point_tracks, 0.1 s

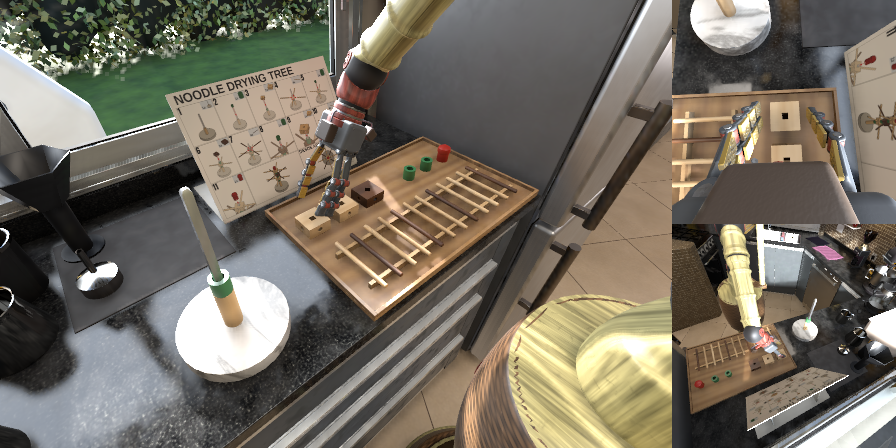R -48 -55 734, -38 86 35, -63 -51 59, 73. Camera 536, -1 -75 -67
0: (333.8, 145.5, 0.692)
1: (326.2, 208.1, 0.706)
2: (300.7, 187.9, 0.761)

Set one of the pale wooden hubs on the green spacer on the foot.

0: (333.6, 148.9, 0.697)
1: (326.1, 211.1, 0.711)
2: (300.7, 190.8, 0.766)
